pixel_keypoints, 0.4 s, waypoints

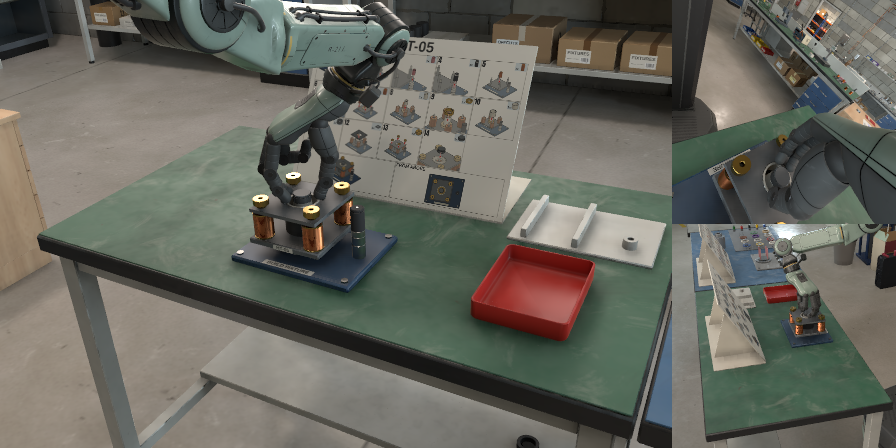R -52 -53 1069, 5 88 48, -100 1 8, 33, tips 20 30 148, 31 82 149, 8 83 149, -13 49 80. Base. Camera 565, -5 -88 -47

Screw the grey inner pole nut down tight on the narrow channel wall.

R460339501478448500454448502t500509500i500494500m500490500r500500500 B500500500
